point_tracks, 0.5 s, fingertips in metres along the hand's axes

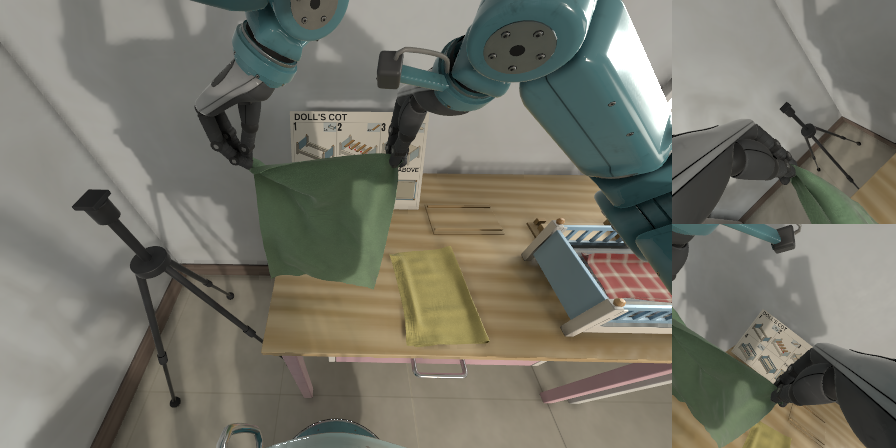R 89 -97 389, -14 65 74, 0 -75 66, 0, tips 18 46 125, 23 54 127, 5 46 124. L -131 -98 389, 1 66 75, 100 6 -6, 0, tips 16 -49 124, 23 -55 127, 5 -44 123. Base. Head 0 49. Camera 1421, 0 -66 -75
0: (428.8, 67.6, 0.300)
1: (397.0, 160.8, 0.382)
2: (395.0, 152.9, 0.396)
3 thumb: (0.018, 0.046, 0.125)
4 index: (0.023, 0.054, 0.127)
5 middle: (0.005, 0.046, 0.124)
10: (218.1, 65.9, 0.299)
11: (252.3, 156.6, 0.388)
12: (239.0, 156.0, 0.389)
13 thumb: (0.016, -0.049, 0.124)
14 index: (0.023, -0.055, 0.127)
15 middle: (0.005, -0.044, 0.123)
base: (0.000, 0.000, 0.000)
head: (-0.001, 0.849)

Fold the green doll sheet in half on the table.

0: (428.8, 67.6, 0.300)
1: (397.1, 160.8, 0.382)
2: (395.1, 152.8, 0.396)
3 thumb: (0.019, 0.077, 0.110)
4 index: (0.019, 0.031, 0.116)
5 middle: (0.005, 0.038, 0.120)
13 thumb: (0.020, -0.084, 0.104)
14 index: (0.019, -0.027, 0.113)
15 middle: (0.005, -0.036, 0.117)
